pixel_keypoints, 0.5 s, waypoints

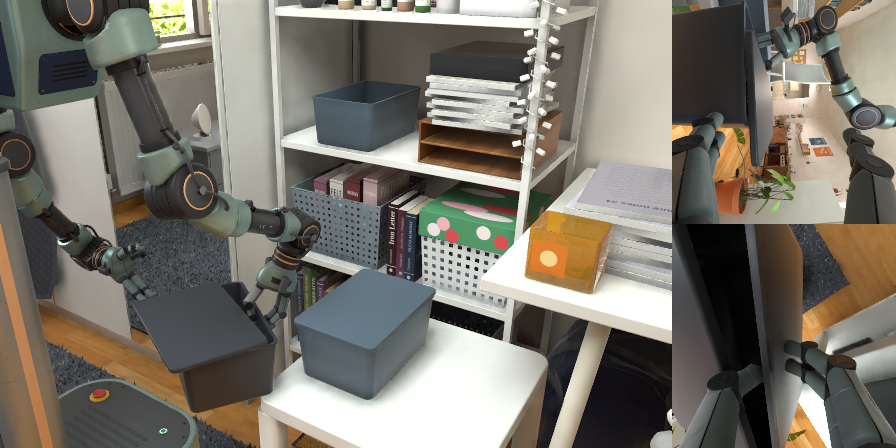R -171 217 1368, -40 89 22, 83 25 50, 0, tips 0 -9 144, 12 7 145, -12 7 145. L -424 118 1397, 79 20 -59, -9 -90 -43, 126, tips 0 75 145, 12 -74 147, -12 -74 147. Camera 1282, -1 -92 -39

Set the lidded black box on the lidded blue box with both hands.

R443575501417643500428647502t500530480i500478488m500477487 L284559497309535497323618497
